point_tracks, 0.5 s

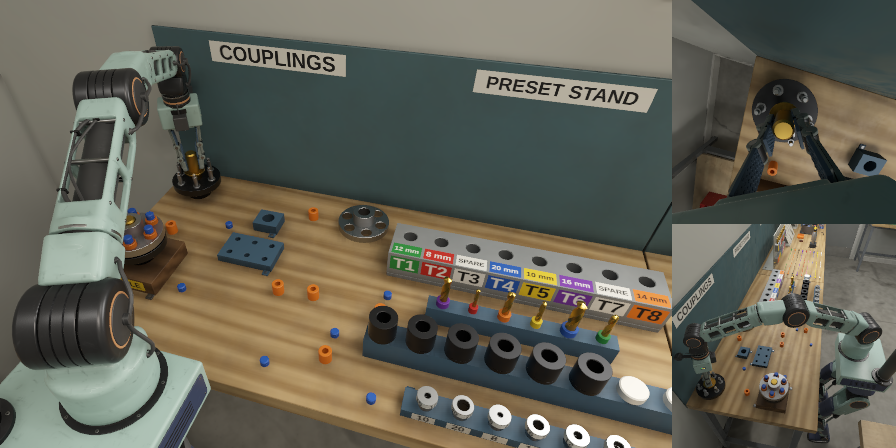R -386 -169 1251, -2 71 71, 97 -17 19, 28. Base. Camera 797, -1 -75 -66
0: (181.8, 121.8, 1.166)
1: (182.1, 161.5, 1.246)
2: (200.6, 158.9, 1.255)
base: (0.000, 0.000, 0.000)

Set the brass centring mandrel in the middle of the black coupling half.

0: (182.9, 125.9, 1.174)
1: (188.6, 164.4, 1.257)
2: (196.2, 163.3, 1.261)
